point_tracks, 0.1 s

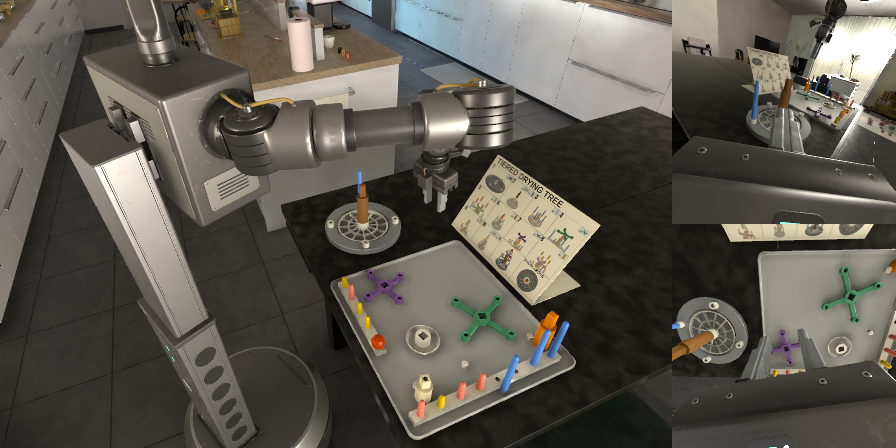R 263 -57 1104, 16 70 69, 57 51 -65, 38. L -147 -213 1470, 88 26 -39, -47 58 -66, 0. Base. Camera 1753, -5 -77 -64
0: (434.1, 165.4, 1.020)
1: (426.0, 196.4, 1.122)
2: (441.7, 206.7, 1.085)
10: (265.8, 156.3, 1.517)
11: (291.9, 164.4, 1.464)
12: (294.9, 161.7, 1.477)
base: (0.000, 0.000, 0.000)

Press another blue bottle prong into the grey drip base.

0: (448.6, 182.2, 0.986)
1: (438.8, 213.3, 1.087)
2: (454.8, 224.9, 1.048)
10: (265.8, 156.3, 1.517)
11: (291.9, 164.5, 1.463)
12: (295.0, 161.7, 1.477)
